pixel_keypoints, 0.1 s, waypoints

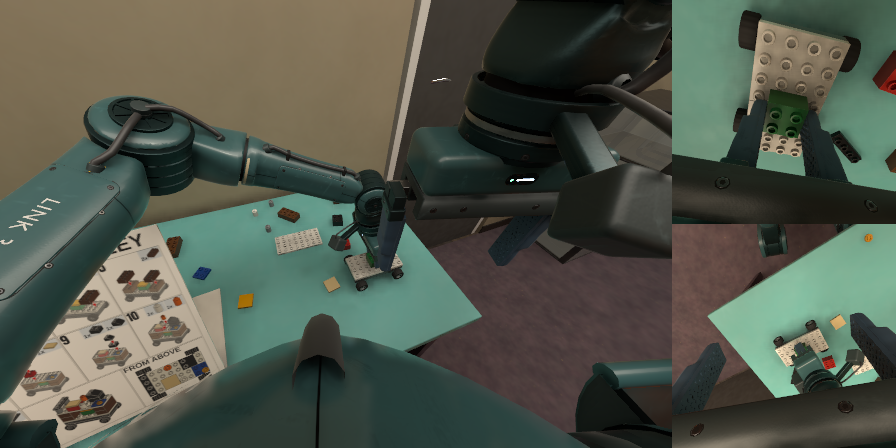R 110 30 227, 0 70 72, -100 4 -4, 110. L 94 79 543, 18 64 75, -33 -68 66, 31. Base. Head -3 46. Camera 502, 0 -70 -71

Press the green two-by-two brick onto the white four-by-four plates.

R672371506668538504543546503 L534504514535546492538555528 B500500500 E503500
